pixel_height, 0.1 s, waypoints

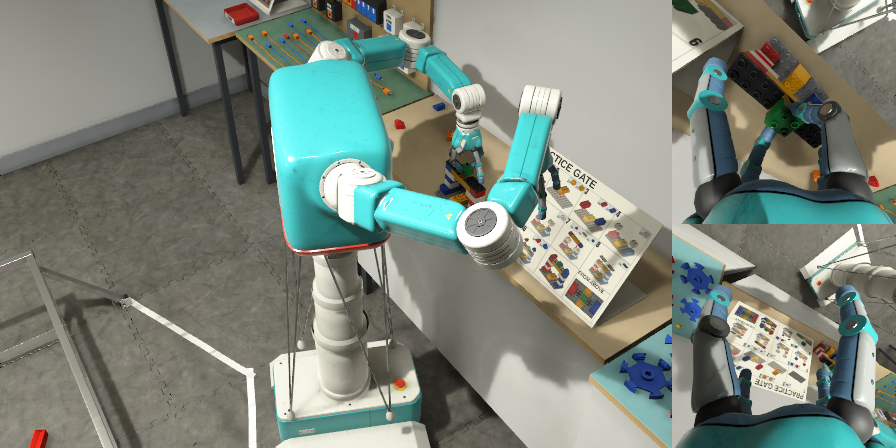R 344 967 1143, -1 100 0, -28 0 96, 126, tips 0 -73 123, 72 0 123, 0 72 123, -72 0 123. L 301 1239 1585, 3 100 -7, -91 0 -41, 25, tips 0 18 123, 76 0 122, 0 -20 123, -76 0 121. Base. Camera 1375, -3 67 74, 100 5 0

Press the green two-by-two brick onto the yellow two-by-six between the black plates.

R524192408500500500500t500500500i500500500r500500500 L465166134497500499485t500477486i500500500m500532478r500500500 B500500500
